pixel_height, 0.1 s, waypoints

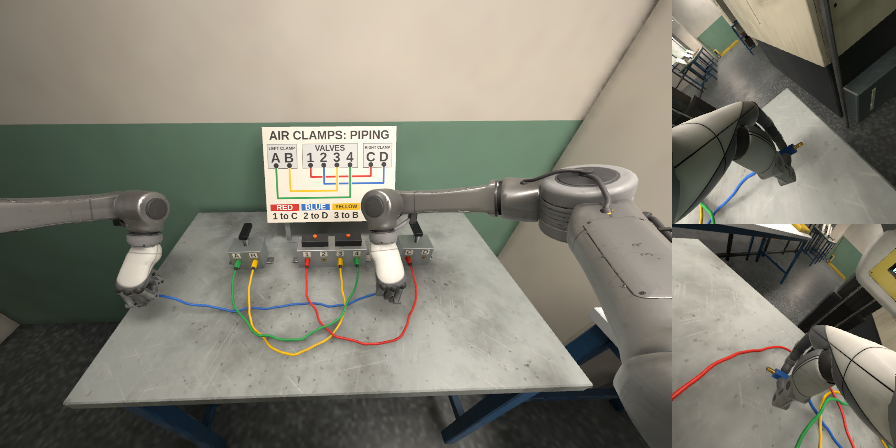R 134 523 364, -1 100 9, 14 9 -99, 0, tips 18 39 121, 19 62 122, 7 48 68, -11 46 60. L -467 523 354, -2 100 9, 9 -8 99, 0, tips 18 -39 121, 19 -63 122, 7 -49 68, -11 -47 61. Base. Camera 579, 0 63 78, 100 0 0

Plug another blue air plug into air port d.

R389288067504492500500t502525488i505477486m500500500r500500500 L158292067503505501499t503475488i505522486m500500500r500501500 B500501500
